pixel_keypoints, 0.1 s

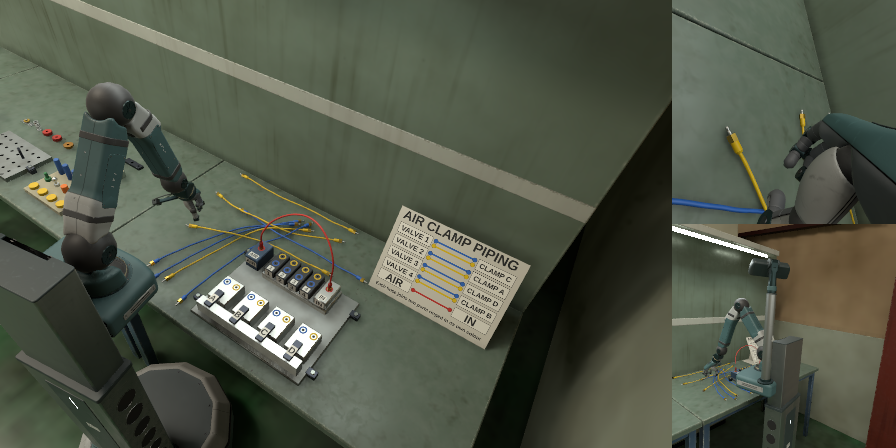R -481 -31 1492, 18 79 59, -11 -58 81, 17, tips 17 24 106, 17 69 108, 7 44 74. Base. Camera 1156, 9 -71 -70

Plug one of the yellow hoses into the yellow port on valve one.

R355440504362488502365482497t499501500i499500500m500500500 B500500500
